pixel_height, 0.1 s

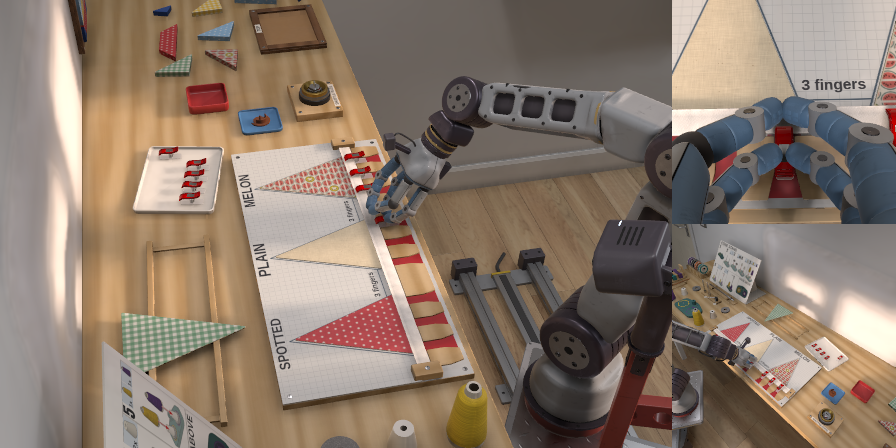R 88 1024 1212, -56 82 -11, -21 -1 98, 0, tips 18 -7 146, 18 6 146, -18 9 147, -18 -9 147. Base. Camera 1074, 0 66 75, 100 -1 0

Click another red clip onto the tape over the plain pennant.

R376209050500500500500t500502499i500496498m500494498r500506498 B500500500
